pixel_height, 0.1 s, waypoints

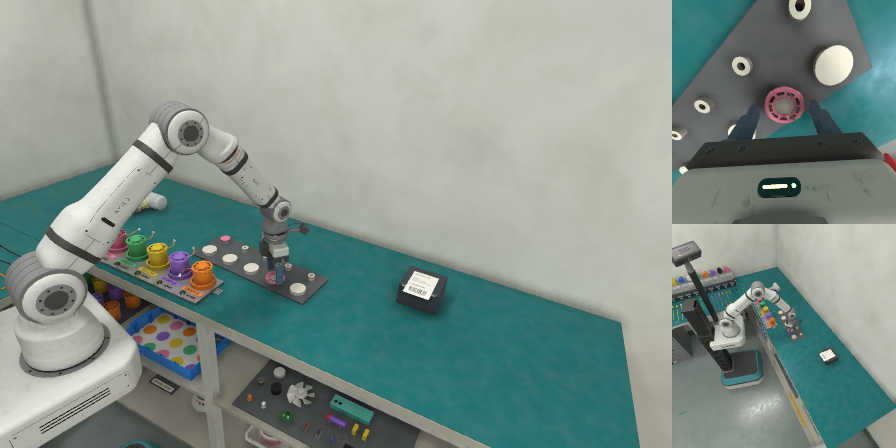R -132 767 1053, -1 100 -1, 43 0 -90, 72. Base. Camera 807, 3 48 87, 100 -7 0

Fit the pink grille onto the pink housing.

R274273034501500499500 B501500500
